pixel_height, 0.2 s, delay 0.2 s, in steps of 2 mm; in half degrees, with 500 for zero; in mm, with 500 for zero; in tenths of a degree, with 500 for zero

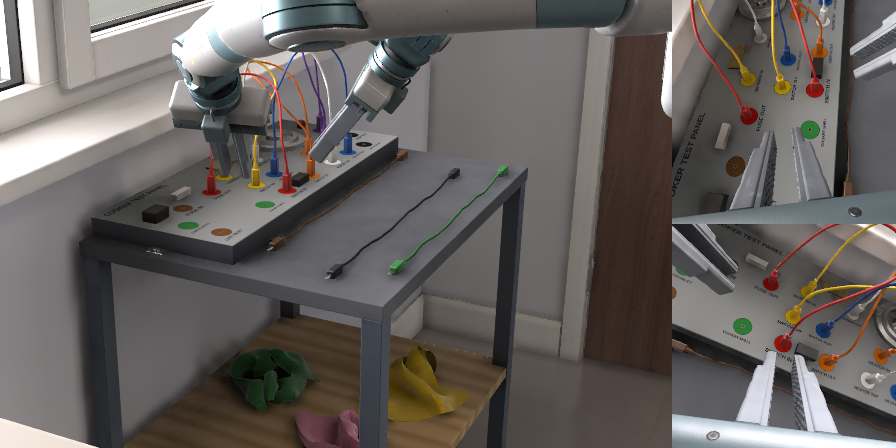R -16 506 1609, -55 79 28, 23 -18 96, 19. L -140 515 1544, 7 79 61, 99 3 -16, 19. Base. Camera 1394, 0 36 93, 100 -1 0

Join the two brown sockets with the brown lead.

R352130450510476467500 L274170445469506508500 B500500500
